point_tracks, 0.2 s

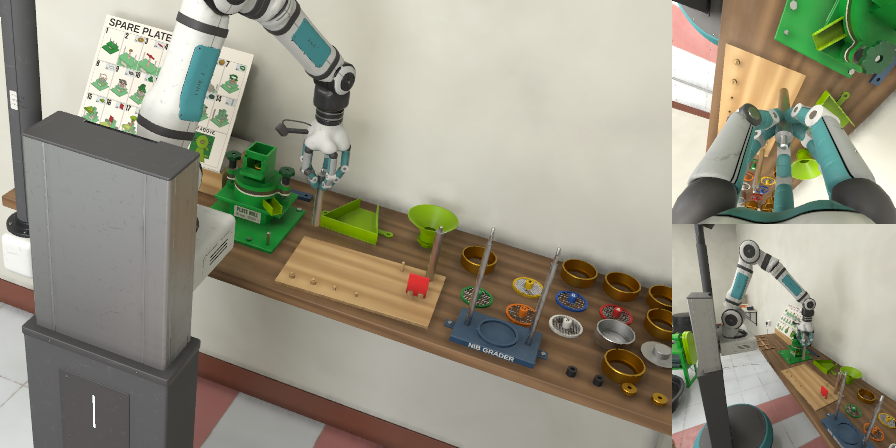R -33 -96 1878, -12 84 53, 77 -26 58, 14, tips 0 -15 147, 14 -4 147, 9 12 146, -9 12 147, -15 -5 146. Base. Camera 1119, 13 -84 -53
0: (326.3, 131.4, 1.814)
1: (314.2, 181.5, 1.868)
2: (326.2, 178.0, 1.888)
3: (0.000, -0.015, 0.147)
4: (0.014, -0.004, 0.147)
5: (0.009, 0.012, 0.146)
6: (-0.009, 0.012, 0.147)
7: (-0.015, -0.005, 0.146)
base: (0.000, 0.000, 0.000)

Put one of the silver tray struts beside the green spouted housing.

0: (302.9, 123.6, 1.817)
1: (293.6, 173.1, 1.875)
2: (300.8, 171.1, 1.887)
3: (0.000, -0.002, 0.139)
4: (-0.004, 0.001, 0.135)
5: (-0.002, -0.003, 0.136)
6: (0.004, -0.003, 0.135)
7: (0.001, 0.001, 0.136)
